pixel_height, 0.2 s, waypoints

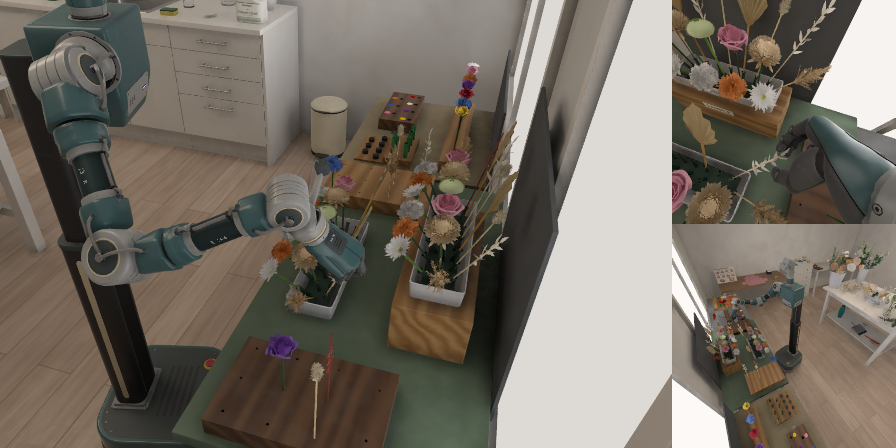R 23 644 759, -7 88 48, 93 24 -30, 22, tips 15 28 124, 23 65 125, 6 66 125, -10 40 64, -22 39 59. Base. Camera 893, 1 59 81, 100 -3 0

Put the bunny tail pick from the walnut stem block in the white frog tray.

R338261253500500500501t500500500i500500500m500500500r500500501l500500500 B500500500
